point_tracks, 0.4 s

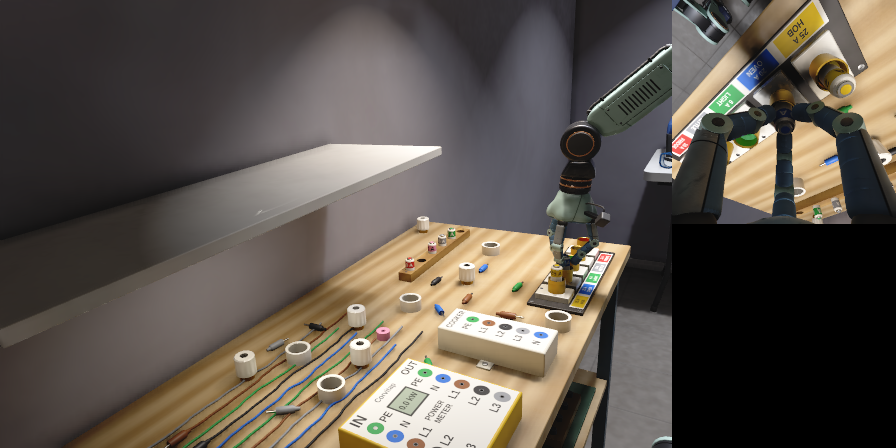R 491 73 1094, 2 94 33, -96 -7 28, 22, tips 0 -18 146, 17 8 146, -17 10 146. Base. Camera 514, -9 -95 -30
0: (571.6, 203.2, 1.055)
1: (575.0, 257.8, 1.088)
2: (554.0, 256.0, 1.100)
3: (0.000, -0.018, 0.146)
4: (0.017, 0.008, 0.146)
5: (-0.017, 0.010, 0.146)
base: (0.000, 0.000, 0.000)

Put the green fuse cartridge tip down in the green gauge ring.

0: (568.7, 188.1, 1.052)
1: (575.8, 243.5, 1.084)
2: (547.7, 241.3, 1.099)
3: (0.000, -0.026, 0.146)
4: (0.022, 0.012, 0.147)
5: (-0.022, 0.012, 0.147)
